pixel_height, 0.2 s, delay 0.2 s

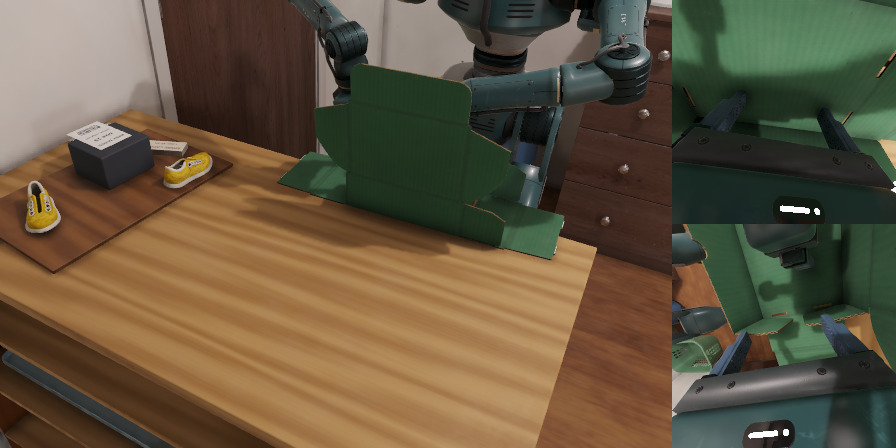R 66 556 1035, 21 98 5, -44 14 -89, 98. L 168 636 934, -9 98 -15, 86 0 -51, 101. Base. Camera 653, 1 59 80, 100 -1 0

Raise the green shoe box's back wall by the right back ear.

R363147083493500504486 L418206006501499500501 B500500500
